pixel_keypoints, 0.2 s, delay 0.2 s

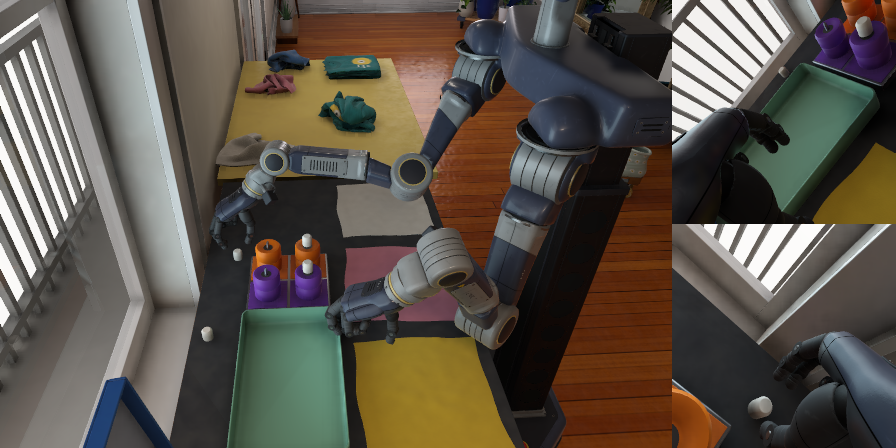R -241 40 1275, 0 80 60, -98 12 -16, 41, tips 15 19 125, 24 75 125, 6 75 125, -10 40 66, -21 39 60. L 50 185 915, 0 80 60, 96 18 -23, 75, tips 14 -2 124, 24 -91 126, 6 -92 125, -10 -40 66, -21 -39 60. Base. Camera 848, 0 -80 -60

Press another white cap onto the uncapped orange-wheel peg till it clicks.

R395468506412527505388532506t500499500i500500500r500501500l500500500 L530582500553667501503650499t500500500i500500500m500500500r500500500l500499500 B500500500
